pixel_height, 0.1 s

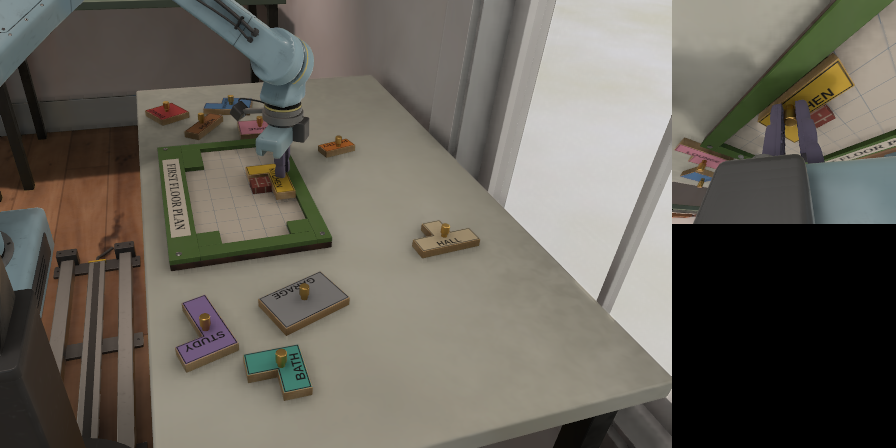R -74 492 896, 0 100 -1, -26 -1 -97, 12. Base. Camera 537, 2 57 82, 100 -4 0

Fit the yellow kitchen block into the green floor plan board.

R283167040500500500488
